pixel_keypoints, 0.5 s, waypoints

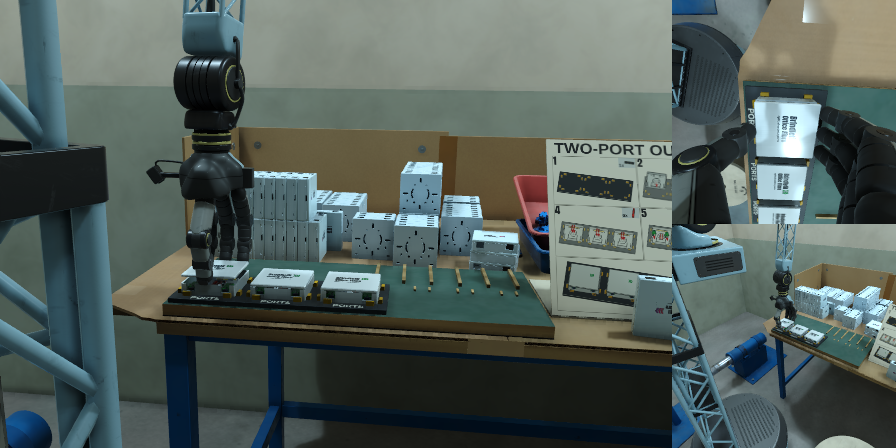R -194 59 969, -2 98 22, 12 -21 97, 82, tips 0 -50 176, 30 55 178, 0 55 178, -30 55 178. Base. Camera 339, 1 -98 -21

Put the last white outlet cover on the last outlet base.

R377453502369575508387553494t500505499i500497500m500497500r500497500 B500500500
